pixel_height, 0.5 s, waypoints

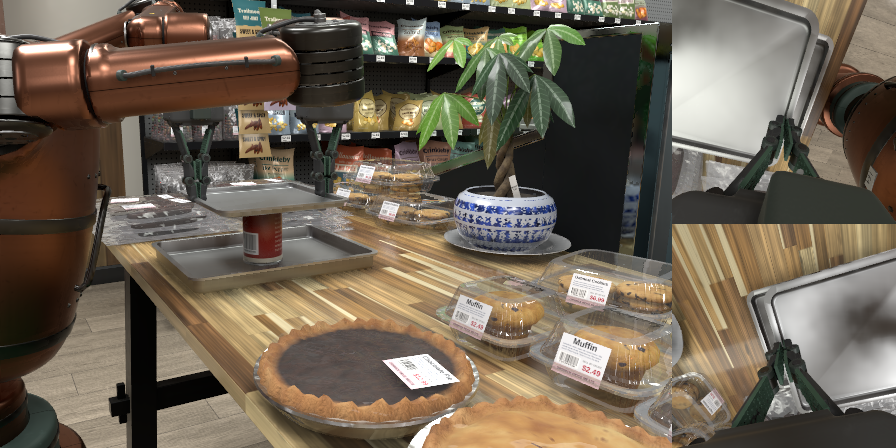R -21 176 1162, 0 100 0, -87 0 -49, 2. L -248 178 1101, 0 100 1, -87 1 -50, 2. Camera 319, 0 21 98, 100 -1 0

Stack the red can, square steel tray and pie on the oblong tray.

R323185142500500500528 L195190140500500500532
